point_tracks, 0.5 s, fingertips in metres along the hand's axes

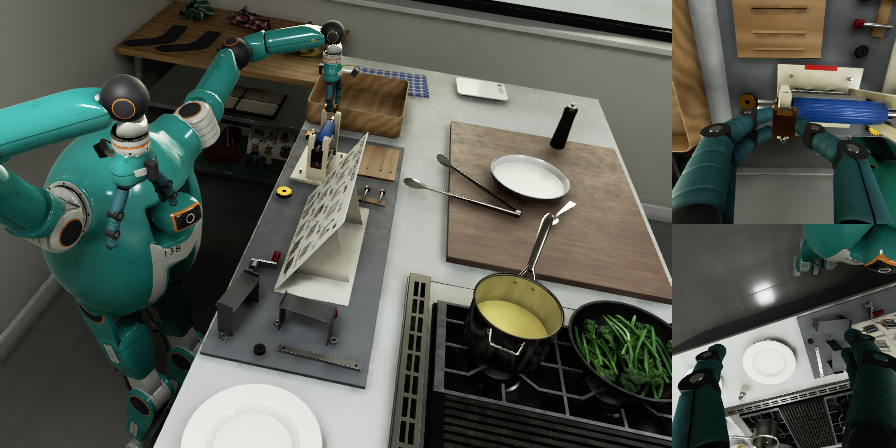R -348 -11 1040, -10 78 62, 43 -53 73, 126, tips 0 -75 146, 12 74 147, -12 74 147. L -12 -388 1883, -1 79 62, -22 60 -77, 20, tips 0 19 145, 12 -18 146, -12 -18 146. Base. Camera 1078, 10 -78 -62
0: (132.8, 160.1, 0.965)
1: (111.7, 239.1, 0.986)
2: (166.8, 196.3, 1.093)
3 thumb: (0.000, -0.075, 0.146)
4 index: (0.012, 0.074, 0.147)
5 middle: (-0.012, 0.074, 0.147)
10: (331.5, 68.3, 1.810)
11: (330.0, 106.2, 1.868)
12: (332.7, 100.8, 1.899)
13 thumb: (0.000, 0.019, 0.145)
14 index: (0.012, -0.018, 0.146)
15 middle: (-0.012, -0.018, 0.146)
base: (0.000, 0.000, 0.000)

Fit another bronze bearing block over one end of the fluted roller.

0: (132.8, 160.3, 0.965)
1: (111.7, 239.3, 0.986)
2: (166.8, 196.5, 1.093)
10: (330.7, 75.8, 1.825)
11: (329.8, 112.2, 1.889)
12: (331.5, 108.7, 1.909)
13 thumb: (0.000, 0.003, 0.139)
14 index: (0.012, -0.005, 0.142)
15 middle: (-0.012, -0.006, 0.142)
